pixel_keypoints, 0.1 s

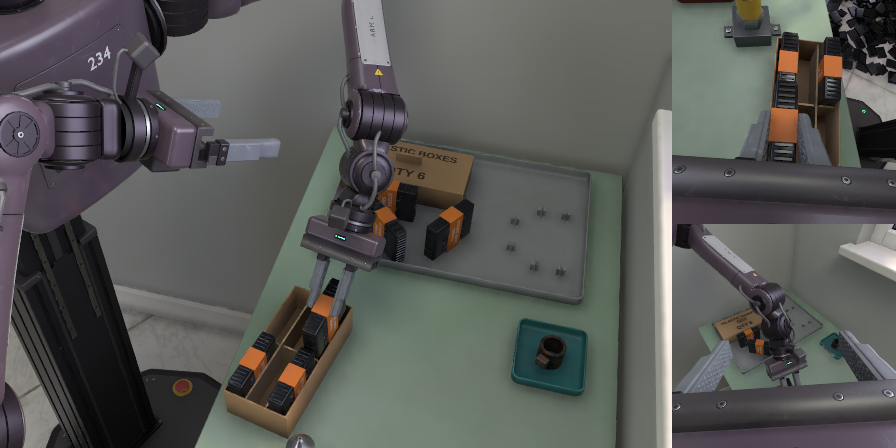R -113 -111 910, 73 -9 68, 64 45 -63, 110. L -17 118 1170, -29 94 17, -90 -33 29, 27. Base. Camera 1052, 0 -70 -72

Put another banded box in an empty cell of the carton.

R310357500372325500434388500 L511505516476611510501626510 B500500500
